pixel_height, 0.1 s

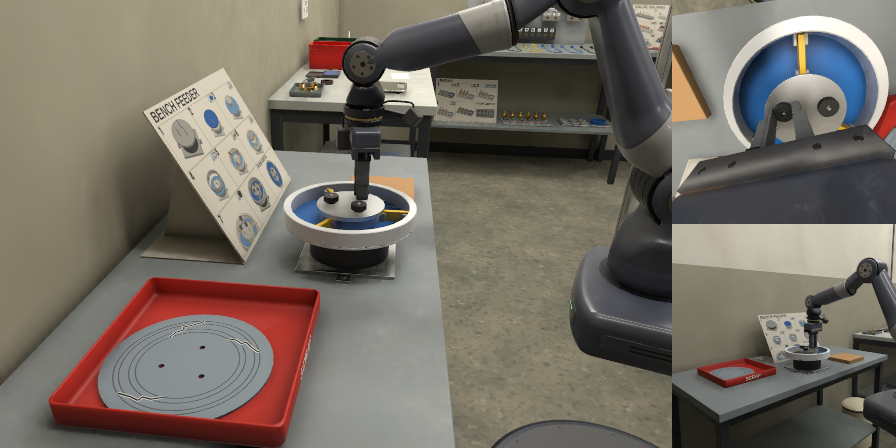R 50 363 923, 0 100 -1, 6 -1 -100, 24. Camera 479, 1 42 91, 100 -1 0

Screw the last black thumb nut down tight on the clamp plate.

R360188117500487500476
